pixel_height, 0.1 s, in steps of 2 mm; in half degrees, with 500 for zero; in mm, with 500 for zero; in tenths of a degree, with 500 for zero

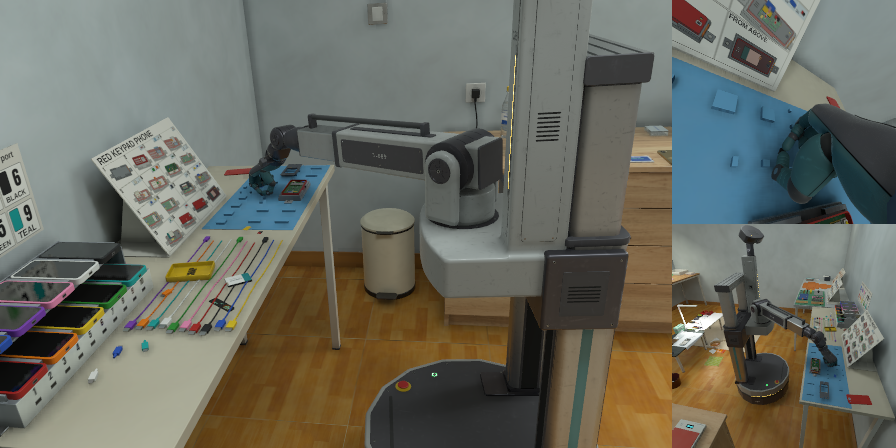R -276 623 1673, 0 100 1, -78 0 62, 0, tips 18 38 104, 19 55 103, 7 32 73, -8 29 66, -17 31 58. Base. Camera 1405, -3 40 91, 100 7 0

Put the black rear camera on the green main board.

R262194392t501504498i501497498m500500500r499500498l500501501 B500500500
